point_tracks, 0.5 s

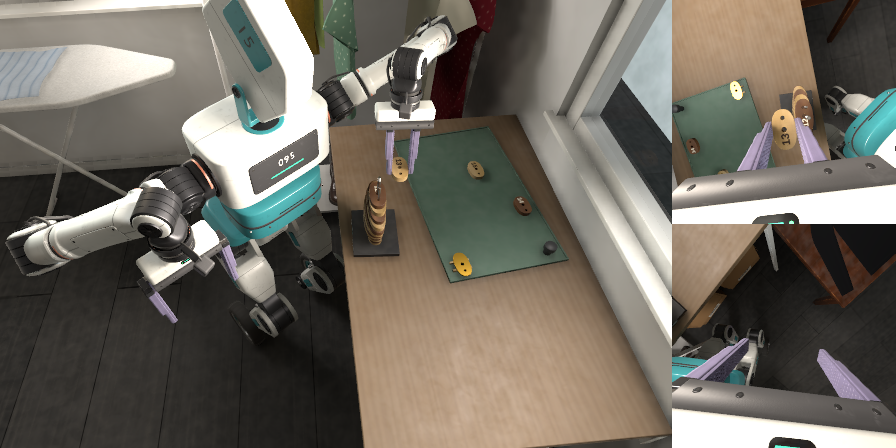R -261 136 868, 2 59 81, -75 54 -38, 128. L 157 -138 1089, 2 75 66, -100 3 0, 41. Base. Camera 1866, -2 -59 -80
0: (183.4, 260.3, 0.771)
1: (233.2, 270.6, 0.896)
2: (167.6, 315.9, 0.840)
10: (402.4, 122.9, 1.010)
11: (386.3, 167.2, 1.089)
12: (411.1, 166.4, 1.089)
base: (0.000, 0.000, 0.000)

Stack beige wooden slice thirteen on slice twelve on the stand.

10: (385.0, 125.6, 1.004)
11: (372.8, 169.8, 1.083)
12: (392.4, 169.2, 1.083)
